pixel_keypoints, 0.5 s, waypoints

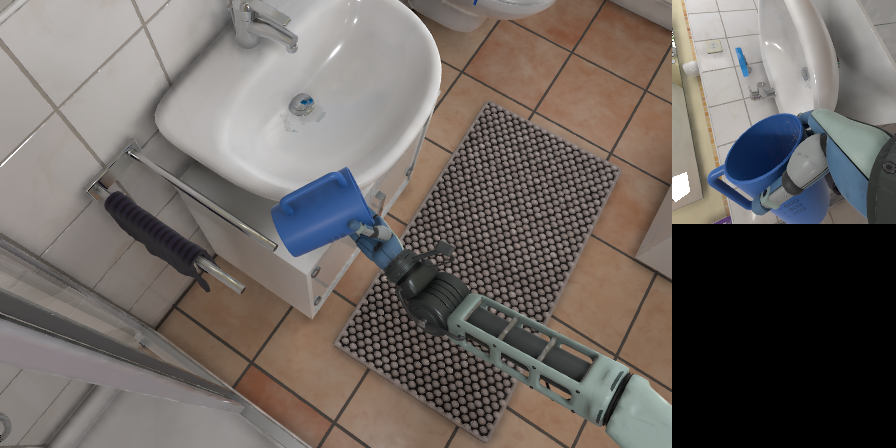R 18 -24 881, -75 -50 -42, -16 -48 86, 81, tips 12 -13 102, 18 94 101, 4 93 104, -10 90 102, -23 89 84. Camera 1746, 2 -36 -93

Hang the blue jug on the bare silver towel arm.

R561555600521560604504509579t497531502i500475505m500481502r500488503l500500500
